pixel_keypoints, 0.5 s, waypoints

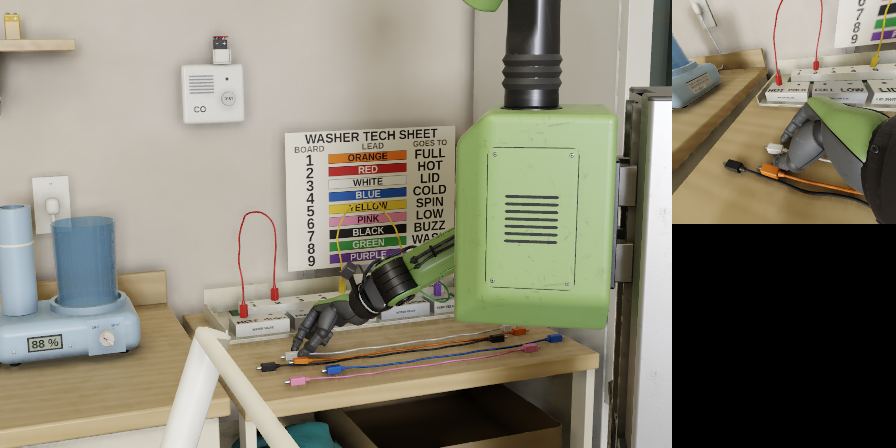R -64 224 1630, -62 78 -8, -34 -16 93, 12, tips 15 28 125, 15 66 126, 6 43 74, -10 41 66. Base. Camera 542, -1 -98 -19

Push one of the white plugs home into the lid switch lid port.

R503613501463693501459686498t500500500i499500500m500500500r500500500 B500500500
